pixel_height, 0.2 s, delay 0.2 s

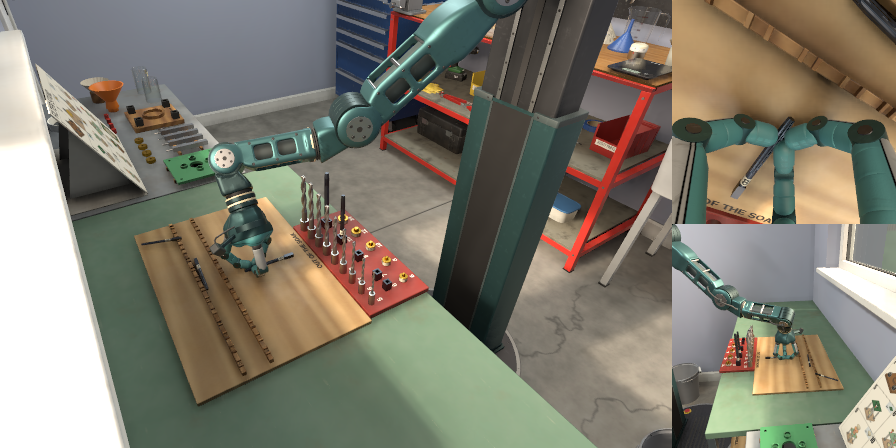R -171 651 706, 0 100 0, -53 0 85, 5, tips 0 -15 136, 9 5 135, -7 4 136. Base. Camera 657, 1 60 80, 100 -1 0

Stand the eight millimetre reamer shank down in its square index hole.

R245261043488498513495t500504498i498499499m503498497 B500500500
